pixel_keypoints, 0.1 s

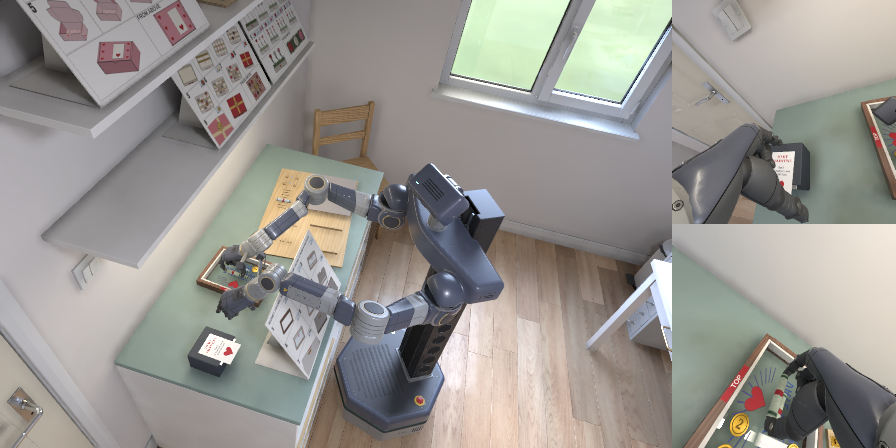R -391 180 1692, -9 71 70, -94 -30 18, 42, tips 15 7 124, 15 83 125, 7 45 62, -10 43 56, -22 41 51. L -320 271 1418, -13 60 79, 98 -5 20, 64, tips 15 7 125, 15 -101 125, 6 -44 74, -9 -40 66, -21 -40 60. Base. Camera 1422, 9 -70 -70

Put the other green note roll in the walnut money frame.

R395541505403575505392569504t500512500i501487499m500500500r500500500l500500500 L397598500411623499388627501t501500500i500500500m500500500l500500500 B500500500
